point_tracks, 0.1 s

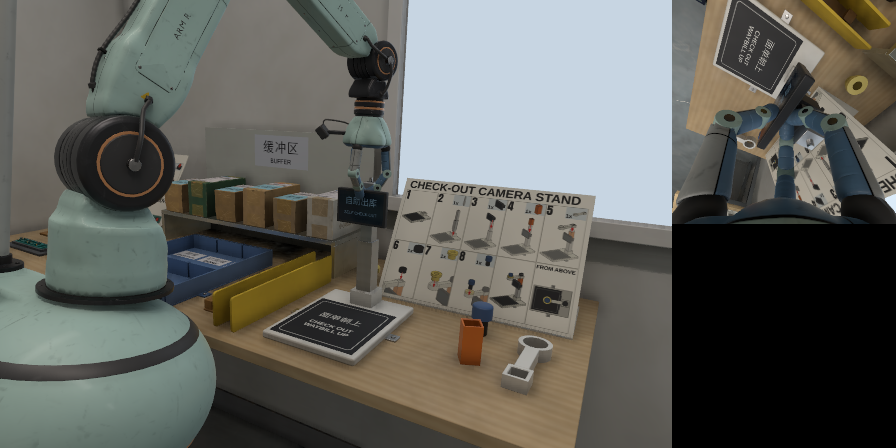R 56 -65 966, -6 98 20, 50 -15 85, 6, tips 0 -15 146, 5 7 142, -6 7 143. Base. Camera 420, 3 -97 -23
0: (366.7, 130.5, 0.942)
1: (359.7, 191.3, 0.955)
2: (365.5, 190.2, 0.977)
3: (0.000, -0.015, 0.146)
4: (0.005, 0.007, 0.142)
5: (-0.006, 0.007, 0.143)
base: (0.000, 0.000, 0.000)

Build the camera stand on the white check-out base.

0: (366.0, 144.8, 0.948)
1: (359.0, 205.1, 0.961)
2: (365.1, 203.6, 0.984)
3: (0.000, 0.007, 0.132)
4: (-0.012, -0.007, 0.128)
5: (0.012, -0.007, 0.128)
